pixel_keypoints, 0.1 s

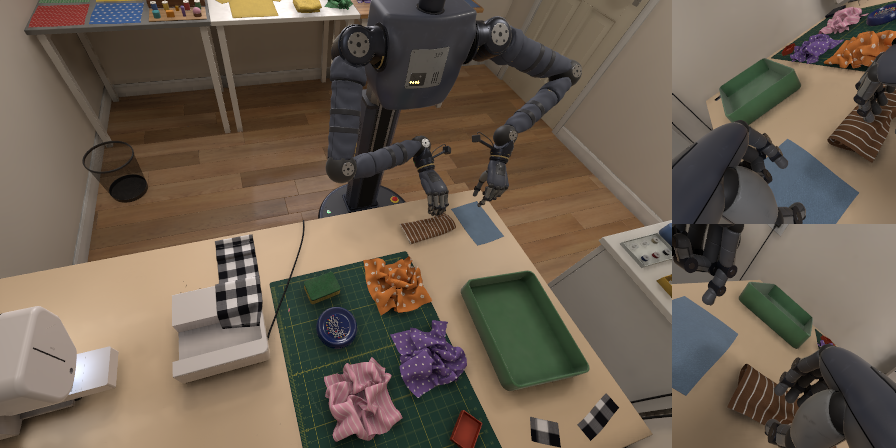R 350 -54 1158, 6 83 55, 36 50 -79, 26, tips 15 26 124, 21 67 125, 4 67 125, -12 68 122, -27 69 109. L 499 -90 1161, -28 69 67, 1 -69 72, 25, tips 15 -19 124, 15 -75 125, 6 -43 74, -10 -40 66, -22 -39 60. Base. Camera 1677, 8 -58 -81

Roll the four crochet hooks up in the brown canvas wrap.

R601430510595473503601480510t500499500i500501500m500500500r500500500l500500501 L660420500638455497642466503t500500500m500500501r500500500l500500499 B500500500
